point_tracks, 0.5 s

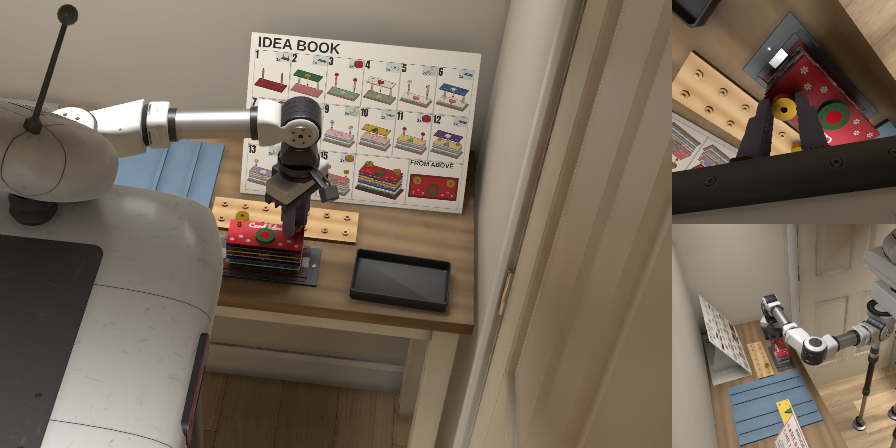R -71 -1 1938, -7 72 69, -62 51 -59, 24. Base. Camera 1434, 7 -72 -69
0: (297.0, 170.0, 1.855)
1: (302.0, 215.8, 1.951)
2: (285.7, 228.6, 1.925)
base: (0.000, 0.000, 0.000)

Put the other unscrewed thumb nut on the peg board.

0: (297.3, 169.2, 1.853)
1: (293.8, 215.5, 1.947)
2: (294.2, 227.3, 1.926)
